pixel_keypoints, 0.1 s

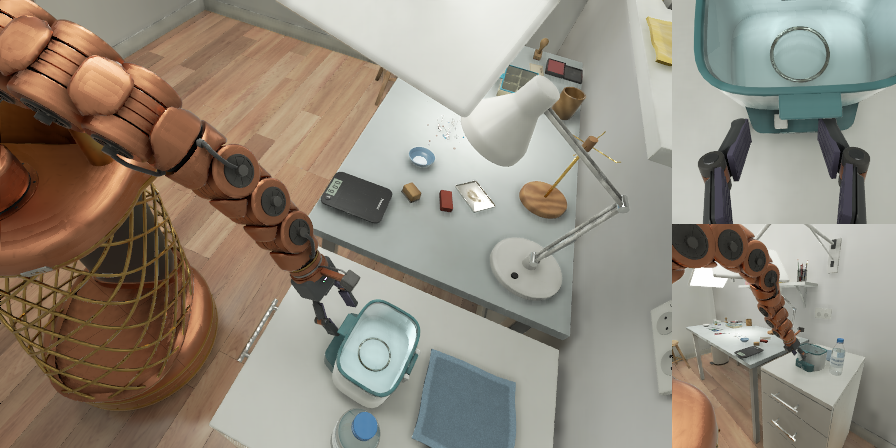R 11 179 715, 44 75 49, -51 66 -55, 58. Camera 764, 9 -59 -80

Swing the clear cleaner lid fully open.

R469577488511617483490665481
